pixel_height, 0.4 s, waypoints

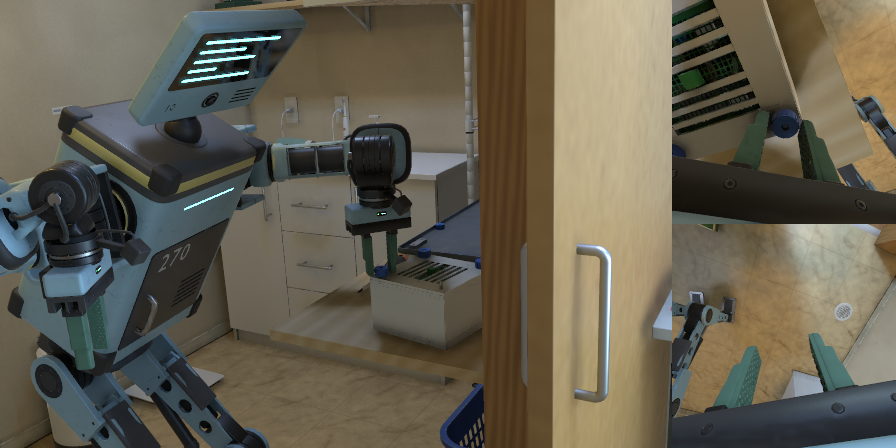R -341 370 851, 0 100 0, 0 0 -100, 50. L 52 420 1255, 0 100 1, -97 0 -26, 32. Base. Camera 542, -2 26 97, 100 7 0

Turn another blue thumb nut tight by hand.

R092348172 L380266121500396500500
